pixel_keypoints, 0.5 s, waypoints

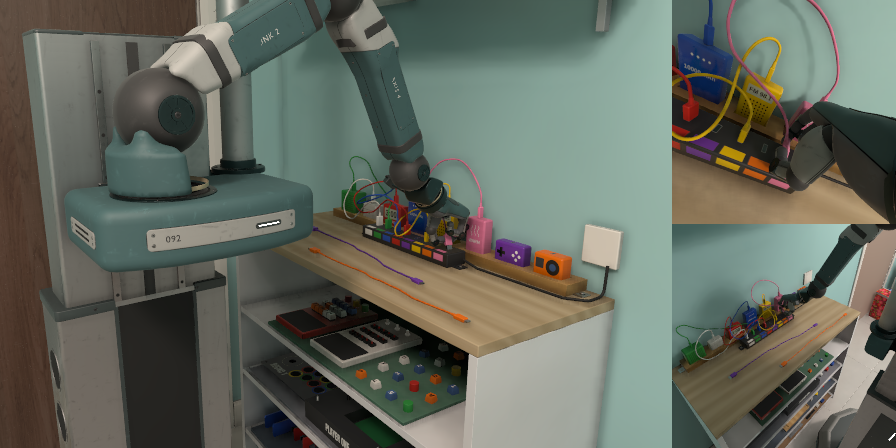R 238 45 1240, 2 86 51, 91 -23 35, 2, tips 19 36 104, 18 60 109, 6 45 62. Base. Camera 376, 1 -97 -24

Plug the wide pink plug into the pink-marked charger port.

R616453506608534494613531494t500510496i502486492m500500500 B500500500
